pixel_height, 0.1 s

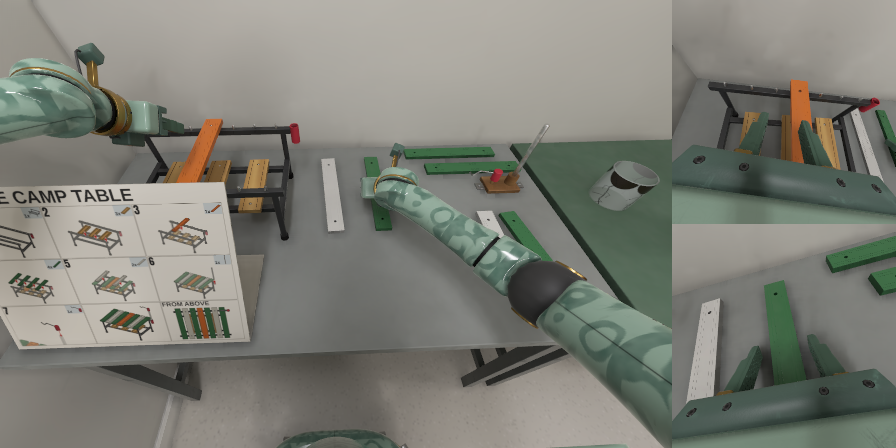R 113 518 552, -4 65 76, 100 1 4, 64. L -344 309 500, 7 65 76, 100 0 -10, 43. Base. Camera 541, 0 78 63, 100 0 0

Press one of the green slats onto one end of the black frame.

R376186017 B500500500
